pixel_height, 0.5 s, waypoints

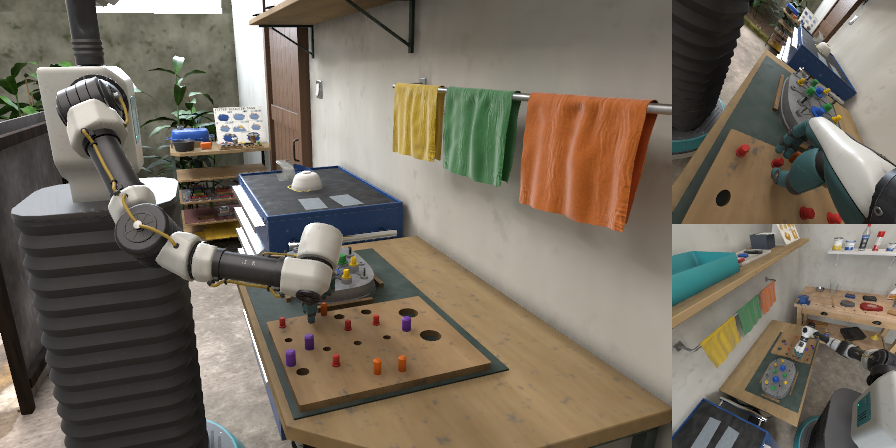R -63 493 933, -1 100 7, -11 -7 99, 21, tips 15 29 125, 24 64 126, 6 65 125, -10 40 66, -21 39 60. Base. Camera 535, -1 31 95, 100 2 0

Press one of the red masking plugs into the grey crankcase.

R310314035500500500479t500510500i500488500m500490500r500500500l500500500 B500500500
